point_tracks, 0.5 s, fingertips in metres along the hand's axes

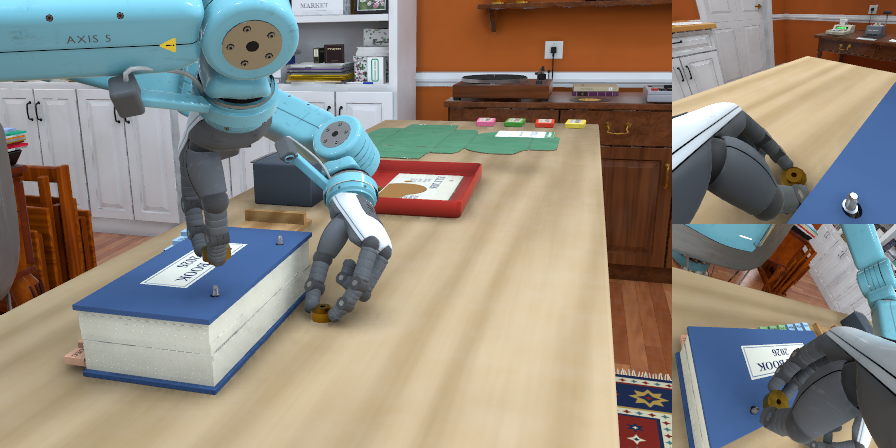R -109 18 637, 2 96 27, -35 -25 90, 17, tips 16 31 124, 24 62 125, 6 64 125. L -10 88 772, -44 87 -22, -68 -17 72, 10, tips 17 -29 124, 15 -64 125, 7 -44 67. Base. Camera 309, -2 -96 -27
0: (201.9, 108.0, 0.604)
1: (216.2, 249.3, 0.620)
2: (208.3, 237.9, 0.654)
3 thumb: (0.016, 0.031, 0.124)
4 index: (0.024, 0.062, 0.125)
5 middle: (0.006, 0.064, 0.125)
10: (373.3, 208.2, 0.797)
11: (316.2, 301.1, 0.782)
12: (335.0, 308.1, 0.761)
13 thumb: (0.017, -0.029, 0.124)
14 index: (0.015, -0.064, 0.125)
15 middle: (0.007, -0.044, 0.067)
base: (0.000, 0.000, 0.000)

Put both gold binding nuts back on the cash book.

0: (202.1, 108.0, 0.604)
1: (214.7, 246.8, 0.627)
2: (210.0, 240.1, 0.647)
3 thumb: (0.016, 0.040, 0.122)
4 index: (0.023, 0.058, 0.124)
5 middle: (0.006, 0.057, 0.122)
10: (373.2, 204.5, 0.796)
11: (319.2, 298.7, 0.778)
12: (331.6, 303.2, 0.763)
13 thumb: (0.016, -0.033, 0.123)
14 index: (0.016, -0.060, 0.124)
15 middle: (0.007, -0.044, 0.066)
